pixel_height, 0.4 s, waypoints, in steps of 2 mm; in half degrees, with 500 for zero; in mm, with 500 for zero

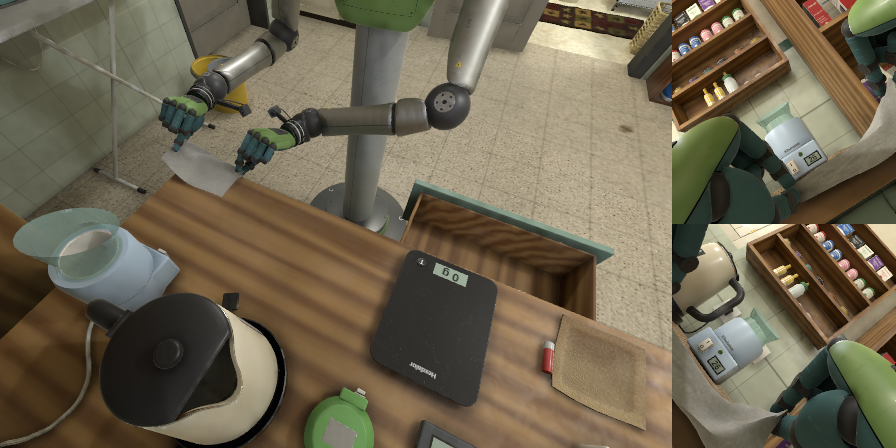R -346 485 525, -35 44 -83, 20 -82 -53, 0, tips 13 40 125, 16 52 126, 6 45 63, -10 43 56, -22 41 51. L -202 519 492, -55 48 -68, 29 88 38, 0, tips 16 -41 123, 16 -55 125, 7 -45 63, -10 -43 56, -22 -42 51. Camera 1388, 2 83 55, 100 -2 0

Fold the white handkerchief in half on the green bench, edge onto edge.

Rt502514495i502487496m500500500r499499500l500500500 L241168435500500500512t500513502i499490501m499501511r500502506l501502505
